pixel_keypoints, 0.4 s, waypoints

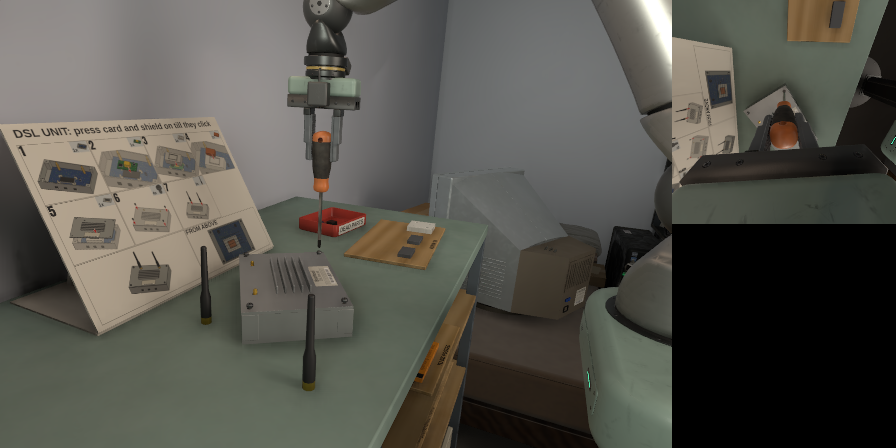R -23 -118 756, -5 96 28, 97 11 -22, 31. Base. Camera 322, 4 -96 -28

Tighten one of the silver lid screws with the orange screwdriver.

R489282499477395475496393525
